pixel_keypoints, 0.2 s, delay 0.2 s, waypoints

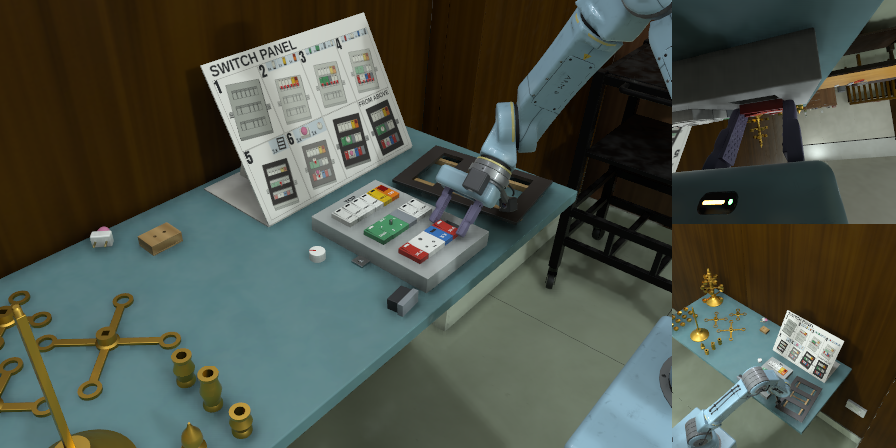R 208 6 1064, -49 87 -1, 73 40 -55, 43. Camera 1475, 0 -82 -57

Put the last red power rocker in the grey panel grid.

R655409499610494497635512501
